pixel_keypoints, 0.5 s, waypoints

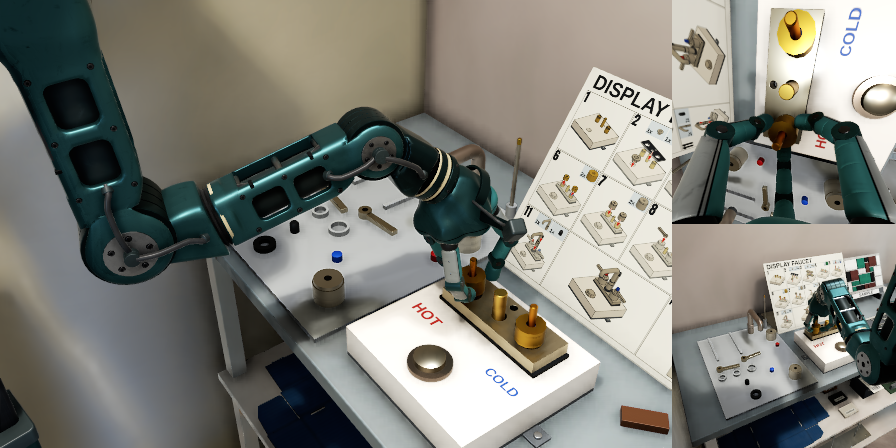R 168 65 916, 29 75 60, -95 32 5, 32, tips 0 -24 153, 20 12 152, -23 13 153. Base. Camera 693, -4 -80 -59

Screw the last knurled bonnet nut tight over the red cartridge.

R618452523646582492622575513t500516494i484491492m520489491 B500500500
